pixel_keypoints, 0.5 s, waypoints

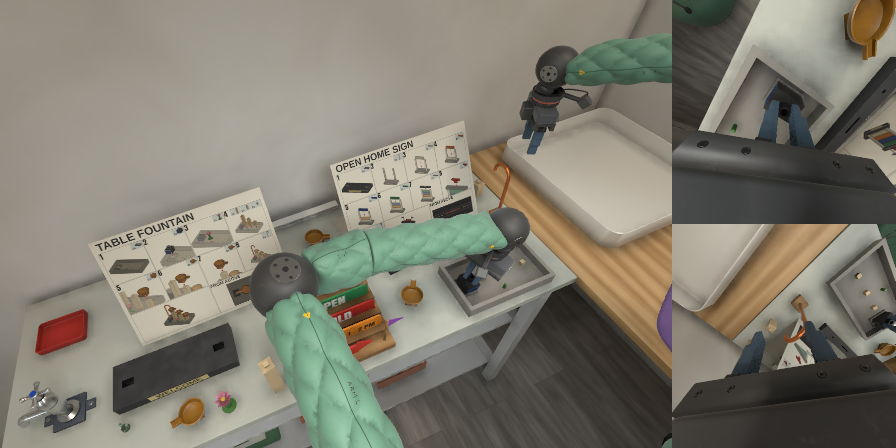R 517 -219 1018, 8 66 75, -13 75 -65, 56. L 353 137 987, -9 62 78, -70 -60 40, 16. Camera 924, -8 -66 -75

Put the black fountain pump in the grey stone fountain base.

R706317500 L647539508628575504636583509
